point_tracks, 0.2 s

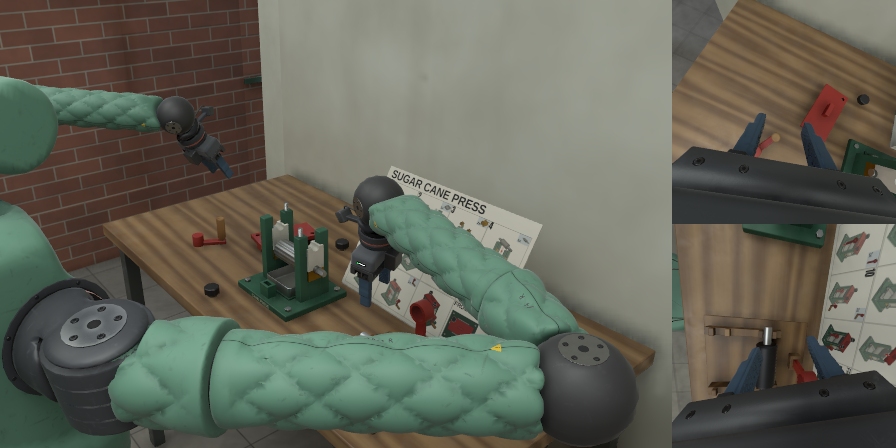R 75 123 1233, 1 78 63, 53 -54 66, 63. L -298 -139 1666, 36 55 75, 77 27 -58, 50. Base. Camera 784, 0 -91 -42
0: (376.3, 239.5, 1.158)
1: (363.5, 300.7, 1.206)
2: (384.7, 274.7, 1.260)
10: (194.9, 139.0, 1.576)
11: (228.6, 172.4, 1.646)
12: (210.4, 166.3, 1.686)
base: (0.000, 0.000, 0.000)

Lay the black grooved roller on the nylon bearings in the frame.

0: (378.3, 251.2, 1.138)
1: (369.6, 312.8, 1.189)
2: (395.5, 286.3, 1.235)
10: (194.9, 138.9, 1.576)
11: (228.6, 172.4, 1.646)
12: (210.4, 166.2, 1.686)
